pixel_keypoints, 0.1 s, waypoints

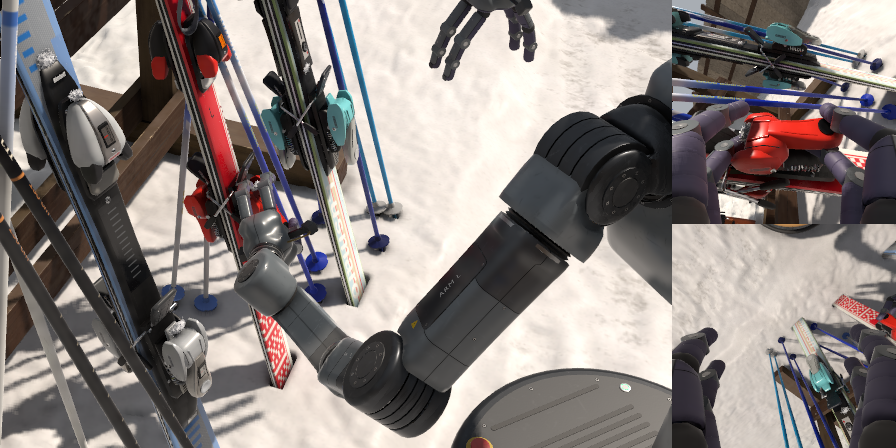R 264 -301 1762, -7 76 64, -88 25 -40, 151, tips 22 -87 176, 22 87 176, -22 87 176, -22 -87 176. L -120 -32 1820, -1 -49 87, 39 80 45, 82, tips 22 50 176, 22 -50 176, -22 -51 177, -22 32 173. Camera 1630, 8 -76 -64

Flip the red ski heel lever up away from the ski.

R657160500 L432522500447508501423439499t500502500i500498500m500512500r500513502
